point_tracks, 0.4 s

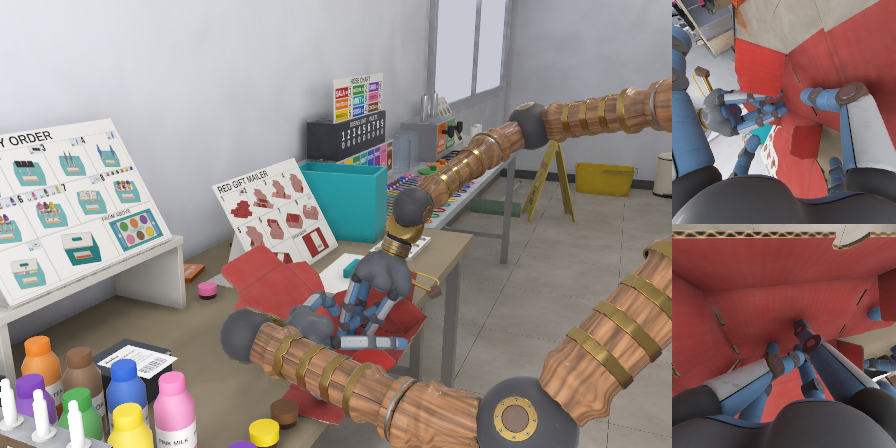R 51 226 1301, -37 92 13, -85 -28 -44, 0, tips 0 28 160, 29 5 189, -1 37 191, -30 4 190. L -3 234 1161, 45 25 86, 3 96 -29, 98, tips 0 45 179, 137 0 163, 0 -73 179, -134 0 165. Base. Camera 1377, 0 -96 -29
0: (381.4, 279.0, 1.285)
1: (363.7, 332.3, 1.305)
2: (355.7, 330.4, 1.296)
3: (0.000, 0.028, 0.160)
4: (0.029, 0.005, 0.189)
5: (-0.001, 0.037, 0.191)
6: (-0.030, 0.004, 0.190)
10: (301.4, 343.7, 1.058)
11: (334.4, 381.8, 1.144)
12: (332.4, 317.3, 1.178)
13: (0.000, 0.045, 0.179)
14: (0.137, 0.000, 0.163)
15: (0.000, -0.073, 0.179)
16: (-0.134, 0.000, 0.165)
base: (0.000, 0.000, 0.000)

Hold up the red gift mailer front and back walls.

0: (381.2, 285.1, 1.289)
1: (364.8, 338.4, 1.310)
2: (356.7, 336.7, 1.301)
3: (0.000, 0.030, 0.159)
4: (0.045, 0.000, 0.192)
5: (-0.001, 0.033, 0.190)
6: (-0.053, -0.008, 0.190)
10: (306.3, 339.6, 1.076)
11: (338.2, 377.5, 1.162)
12: (336.0, 314.0, 1.197)
14: (0.139, 0.000, 0.162)
15: (0.000, -0.072, 0.178)
16: (-0.139, 0.000, 0.161)
